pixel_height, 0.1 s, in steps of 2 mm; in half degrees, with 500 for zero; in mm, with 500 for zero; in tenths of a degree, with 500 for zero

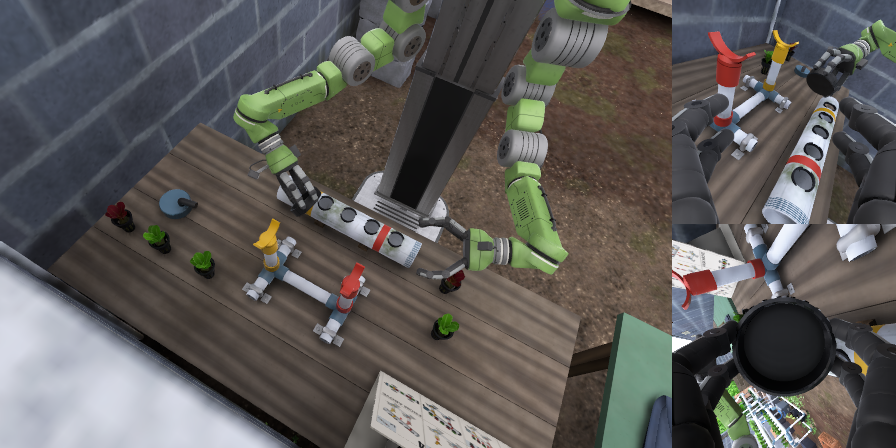R -14 858 550, 54 57 -62, -22 80 55, 74, tips 18 -45 146, 18 45 146, -18 46 146, -18 -46 146. L 267 784 386, -96 25 14, 5 -33 94, 98, tips 18 57 147, 18 -57 147, -18 -57 147, -18 57 147. Base. Camera 1825, 7 87 49, 100 -8 0

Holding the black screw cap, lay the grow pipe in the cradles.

R322206489488495485485t499525496i502460490m502460491r502541490 L411242513500516511501t500500500i500500500m500500500r500500500 B500500500
